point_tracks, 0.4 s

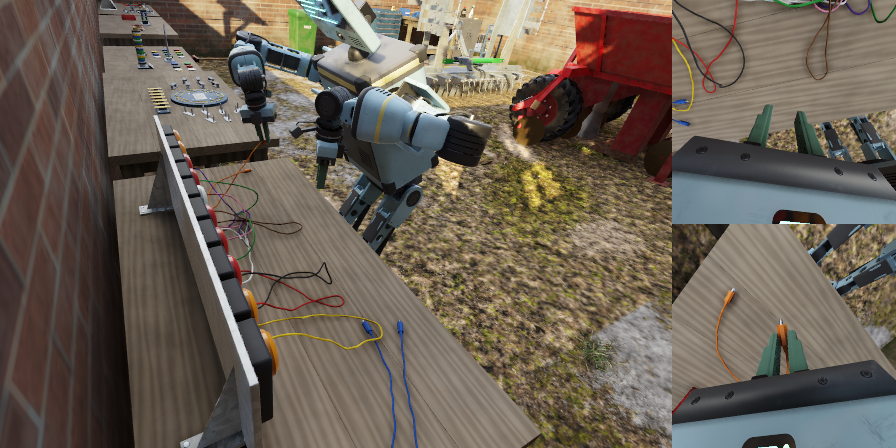R -254 -302 1280, 9 76 65, 99 -2 -11, 12. L -42 -117 966, -17 81 56, -5 -57 82, 32. Base. Camera 686, 9 -82 -57
0: (256.0, 105.7, 1.202)
1: (259.5, 138.5, 1.282)
2: (268.1, 138.1, 1.278)
10: (326.7, 137.4, 0.899)
11: (319.3, 175.1, 0.987)
12: (319.7, 184.2, 0.945)
base: (0.000, 0.000, 0.000)

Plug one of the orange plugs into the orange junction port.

0: (266.1, 102.3, 1.187)
1: (264.2, 137.1, 1.252)
2: (269.8, 136.6, 1.260)
